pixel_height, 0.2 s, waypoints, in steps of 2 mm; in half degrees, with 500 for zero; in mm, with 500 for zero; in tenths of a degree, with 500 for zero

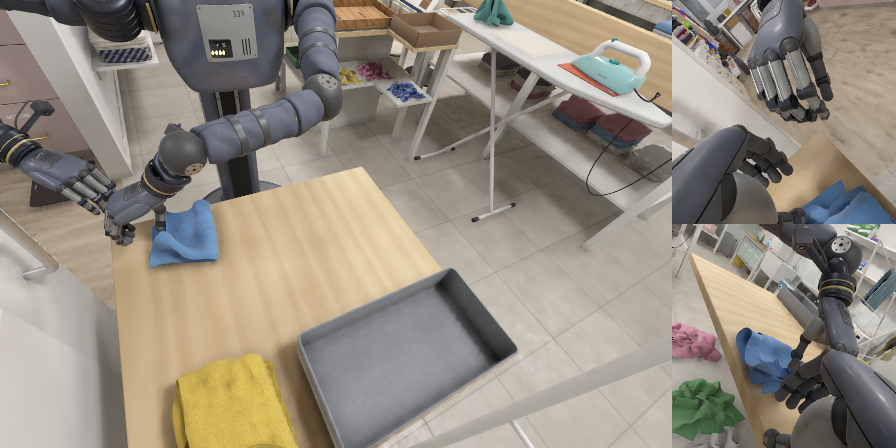R -425 528 447, 35 94 -5, 90 -35 -27, 28, tips 15 25 124, 21 69 125, 4 68 125, -12 69 121, -28 71 109. L -331 535 386, -8 100 -3, 95 8 30, 34, tips 15 -22 125, 21 -71 126, 4 -71 125, -13 -72 122, -27 -74 109. Base. Camera 1389, 9 77 63, 99 -12 0

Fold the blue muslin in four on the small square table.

R106199430500500500501t500500500i500500500m500500500r500500500l500500500 L143221437499500502501t500500500i500500500m500500500r500500500l500500500 B500500500
